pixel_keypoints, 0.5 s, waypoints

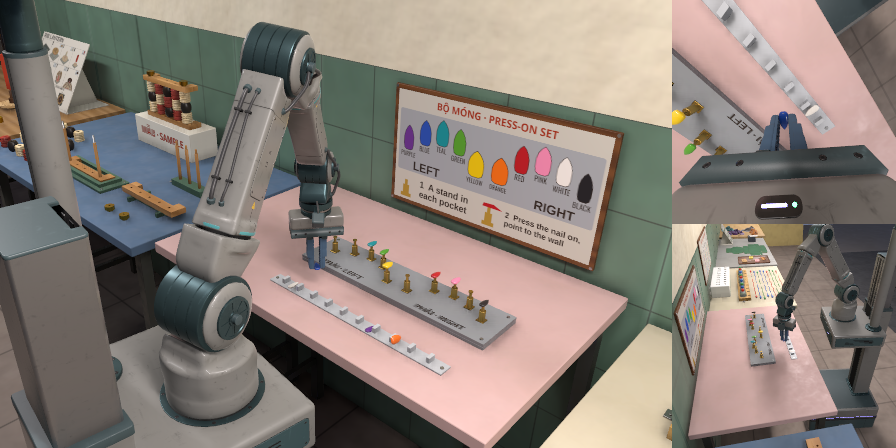R -42 82 1374, 0 89 45, -99 8 -15, 12. Base. Camera 1581, 1 -89 -45

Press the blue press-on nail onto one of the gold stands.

R506445548509518542501516551 B500500500
